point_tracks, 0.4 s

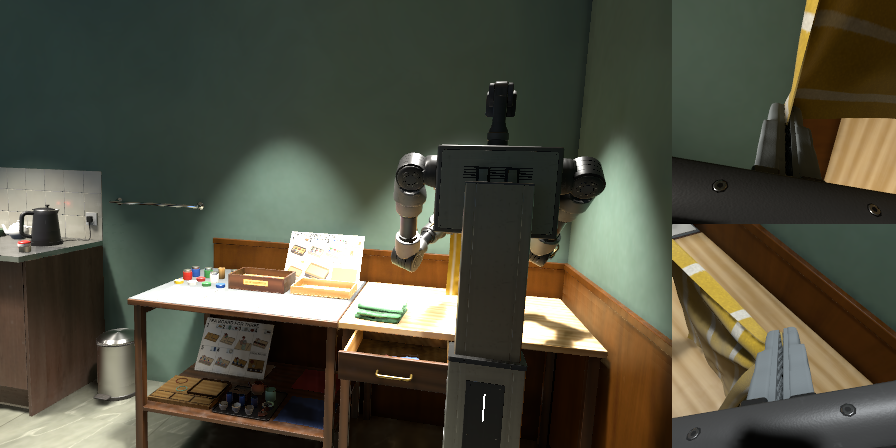R 768 26 2101, -33 37 87, 74 -46 48, 2. L 537 13 2159, 37 26 89, -17 96 -21, 2. Base. Camera 1423, 3 -99 -12
0: (523.2, 218.6, 1.997)
1: (503.7, 229.9, 2.096)
2: (506.4, 227.6, 2.107)
10: (446.7, 219.0, 2.052)
11: (450.4, 228.1, 2.157)
12: (450.9, 223.5, 2.162)
base: (0.000, 0.000, 0.000)

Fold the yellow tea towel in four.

0: (525.1, 220.9, 1.999)
1: (503.4, 229.7, 2.097)
2: (506.9, 228.6, 2.108)
10: (445.3, 218.9, 2.054)
11: (449.1, 227.8, 2.160)
12: (449.6, 223.6, 2.164)
base: (0.000, 0.000, -0.001)
